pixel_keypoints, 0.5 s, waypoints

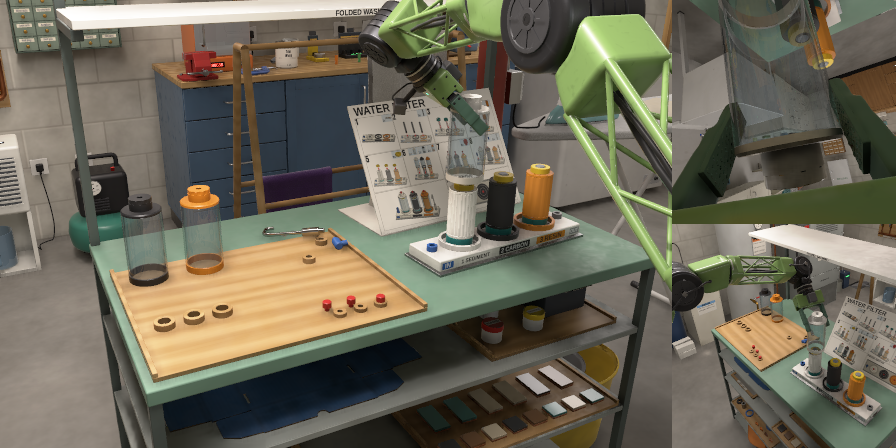R 265 -193 1301, 69 60 39, -20 -37 91, 73. Base. Camera 592, 0 -93 -38

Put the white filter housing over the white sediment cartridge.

R593345521640415525625397516 B500500500
